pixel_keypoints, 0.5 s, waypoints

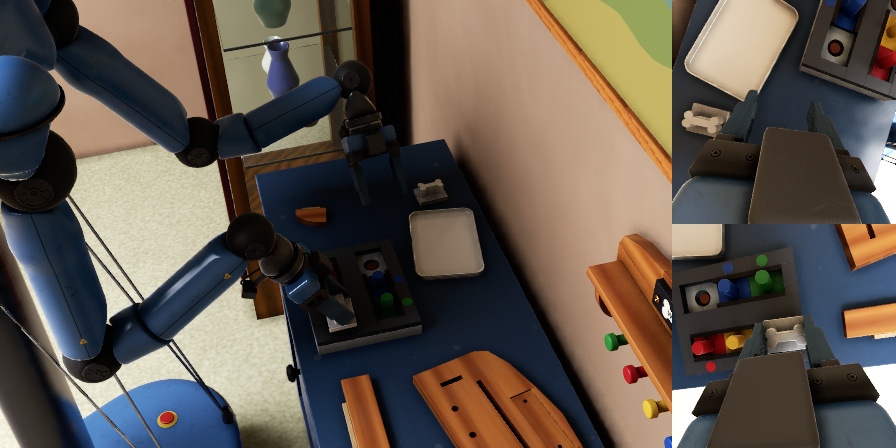R 7 134 1550, 62 52 60, 21 63 -75, 49. L 92 -58 1774, 27 96 9, -93 29 -22, 66. Base. Camera 1198, -8 -75 -65

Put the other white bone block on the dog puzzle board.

R456558513497591510505627515 L564333529568430527603406532 B500500500
